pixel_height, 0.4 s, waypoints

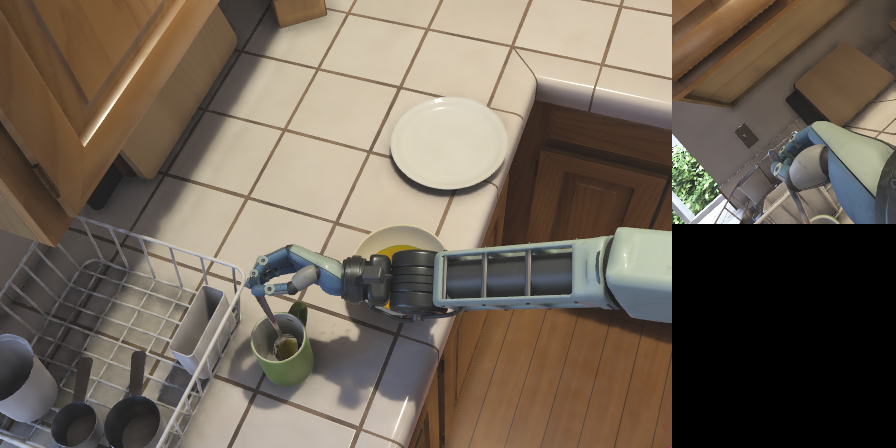R -213 939 507, -86 4 -51, -51 -12 85, 0, tips 17 40 101, 18 50 103, 7 47 99, -10 62 102, -23 63 92. Camera 1117, -10 84 54, 99 11 0

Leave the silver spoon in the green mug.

R257290165493502499500t500522487i499489495m497489493r500500500l500500500
